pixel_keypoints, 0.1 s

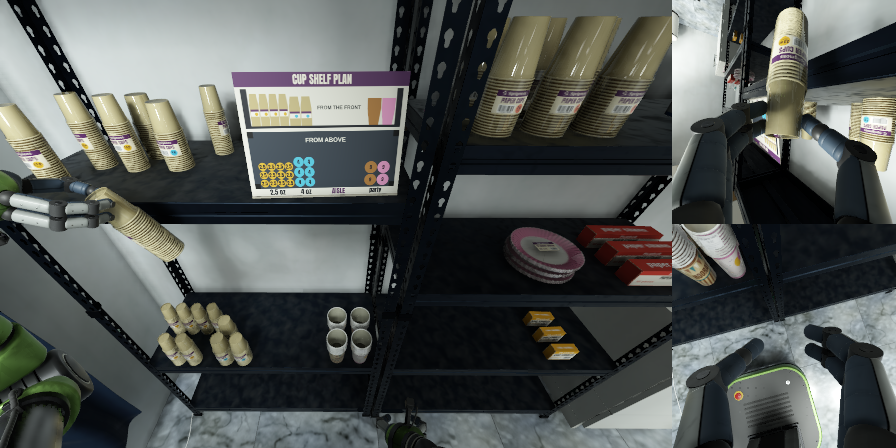R 172 533 690, 12 34 93, 98 9 -16, 44, tips 0 -31 145, 12 30 146, -12 31 146. L -378 -35 412, 76 5 64, -53 -53 67, 33, tips 0 26 145, 12 -25 147, -12 -23 146. Base. Head 0 38. Camera 1597, 0 -79 -62

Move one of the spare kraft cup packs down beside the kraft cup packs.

R568821500548788501576797499t500500500i500499500m500500500 L178508615282501598284516632t500487496i500511497m500510497 B500500500
